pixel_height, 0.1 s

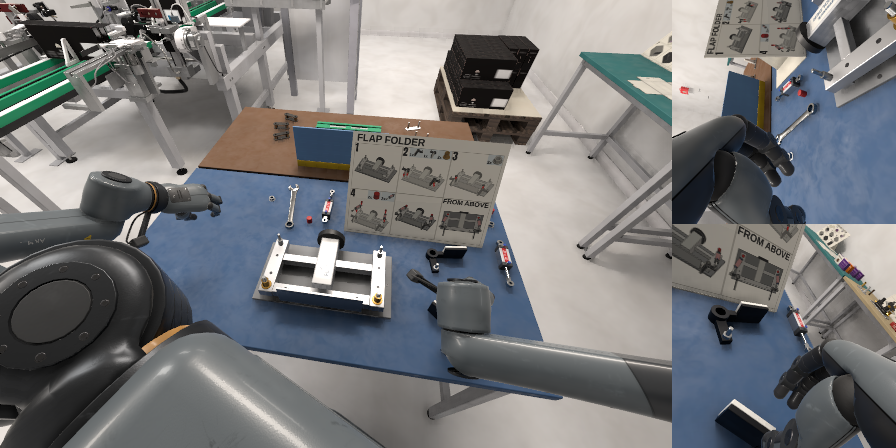R 267 576 249, 1 100 0, 80 -1 61, 33, tips 16 22 124, 26 72 125, 6 72 125, -13 40 66. L -345 502 471, -22 87 44, -90 0 -44, 30, tips 17 -24 123, 26 -70 124, 6 -70 124, -13 -40 67. Base. Head 31 49. Camera 658, 0 76 66, 100 0 0

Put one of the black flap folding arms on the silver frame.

R448312061500499501501t500500500i500500500m500499500r500500500 L202213156500500500501t500500500i500500500m500500500r500500500 B500500500
